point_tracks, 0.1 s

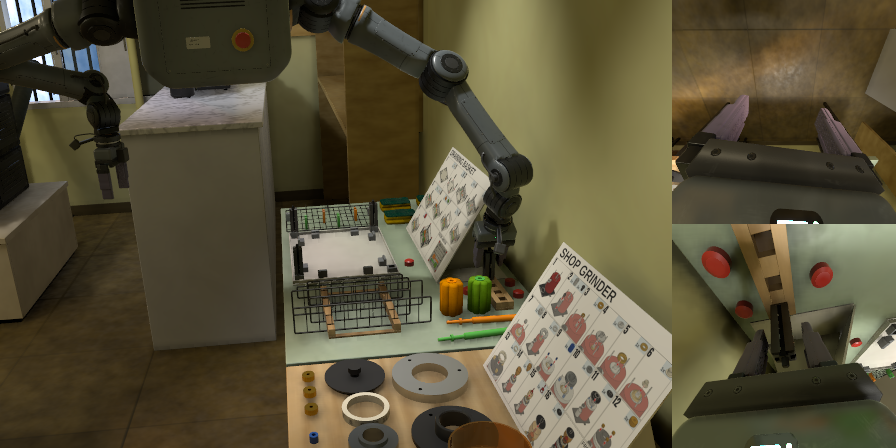R 391 93 1670, 0 72 69, -100 6 -7, 48. L -608 -96 1795, 5 94 34, 10 -34 94, 94. Base. Camera 742, -4 -94 -34
0: (495.0, 225.6, 1.587)
1: (500.0, 258.3, 1.672)
2: (474.0, 260.1, 1.668)
10: (107.9, 145.6, 1.755)
11: (123.4, 182.4, 1.848)
12: (106.2, 194.4, 1.742)
base: (0.000, 0.000, 0.000)

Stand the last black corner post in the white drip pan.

0: (494.7, 229.4, 1.591)
1: (500.0, 261.8, 1.676)
2: (474.0, 263.6, 1.672)
10: (108.1, 145.6, 1.755)
11: (123.6, 182.4, 1.849)
12: (106.5, 194.4, 1.742)
